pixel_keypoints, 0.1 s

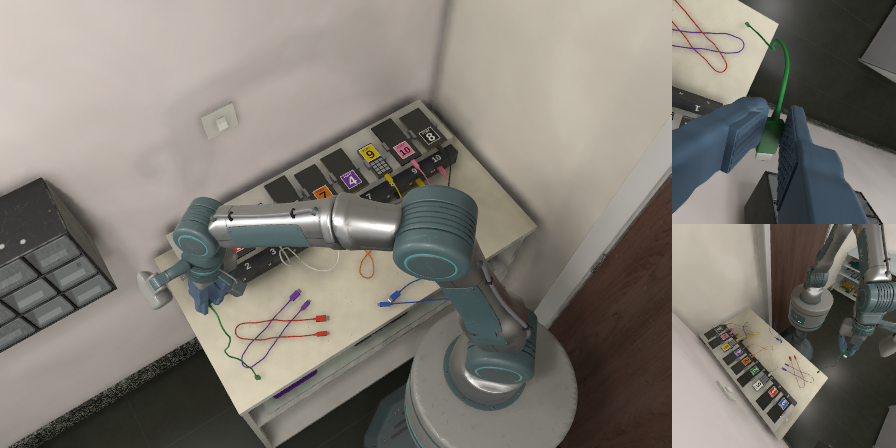R -252 153 1192, -16 59 79, -72 48 -51, 14. Base. Camera 2403, -3 -48 -88

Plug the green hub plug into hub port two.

R373571501378612502365619507 B500500500
